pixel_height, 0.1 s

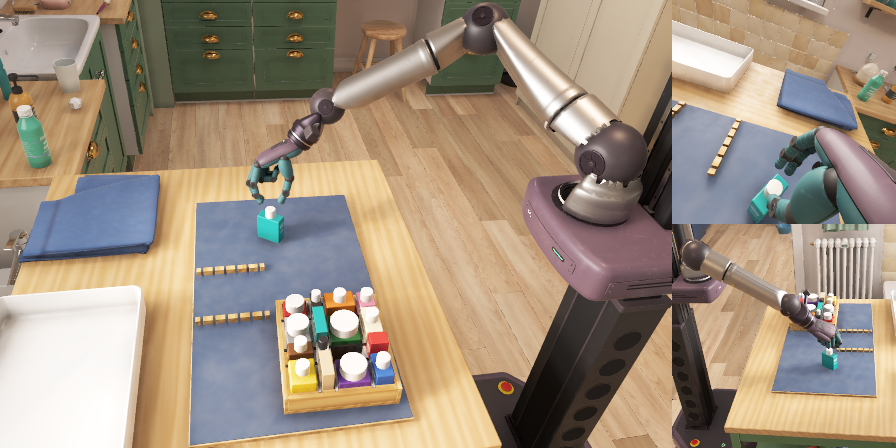R -101 747 1014, -1 95 -31, -100 0 2, 30, tips 15 25 124, 23 69 125, 6 70 125, -10 40 66, -22 39 60. Base. Camera 872, 4 63 78, 100 -6 0

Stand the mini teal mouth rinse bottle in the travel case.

R270197126523489500501t500499500i500501500m500500500r500500500l500500500 B500500500
